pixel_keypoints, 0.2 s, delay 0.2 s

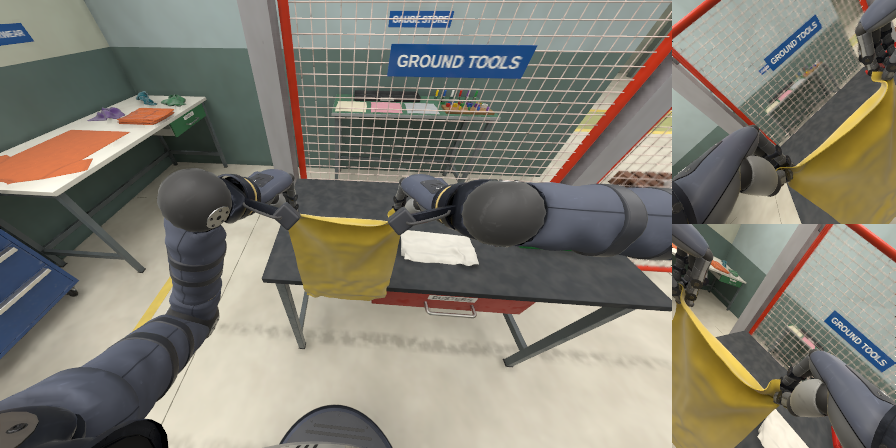R 133 -18 462, -7 43 90, -18 -89 42, 0, tips 16 43 125, 21 54 127, 8 50 126, -13 47 122, -27 49 109. L -96 -29 473, 11 44 89, -30 87 -40, 0, tips 14 -43 124, 22 -50 126, 4 -47 125, -12 -47 121, -28 -49 109. Base. Head 5 45. Camera 1511, 0 -71 -71

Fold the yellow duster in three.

R582424591561477578559465574t503536480i498478490m497488493r500501500l500500500 L438418586456472573460457573t505467482i496522489m501509495l500500500
